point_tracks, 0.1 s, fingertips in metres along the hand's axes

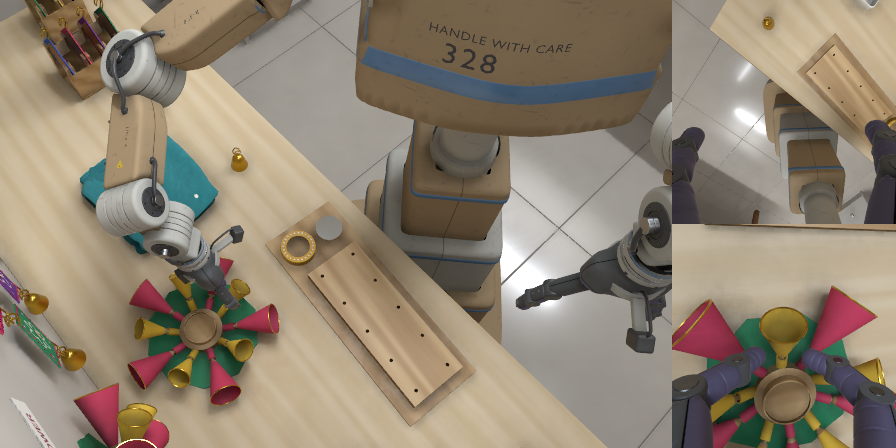R -196 120 1104, 20 47 86, 55 67 -50, 29, tips 0 -23 146, 0 22 146. L 302 100 740, -2 43 90, -100 -9 3, 126, tips 0 75 146, 0 -74 147. Base. Camera 1130, 2 -43 -90
0: (199.0, 261.9, 1.001)
1: (218.9, 280.3, 1.116)
2: (231.6, 300.1, 1.092)
3 thumb: (0.000, -0.023, 0.146)
4 index: (0.000, 0.022, 0.146)
10: (632.2, 269.7, 0.632)
11: (525.9, 300.5, 0.742)
12: (648.7, 311.9, 0.738)
13 thumb: (0.000, 0.075, 0.146)
14 index: (0.000, -0.074, 0.147)
base: (0.000, 0.000, 0.000)

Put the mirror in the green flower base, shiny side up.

0: (213.7, 256.5, 0.999)
1: (231.9, 269.5, 1.120)
2: (245.4, 301.9, 1.083)
3 thumb: (0.000, -0.039, 0.146)
4 index: (0.000, 0.038, 0.146)
10: (632.5, 269.9, 0.632)
11: (526.0, 300.7, 0.742)
12: (648.7, 312.2, 0.738)
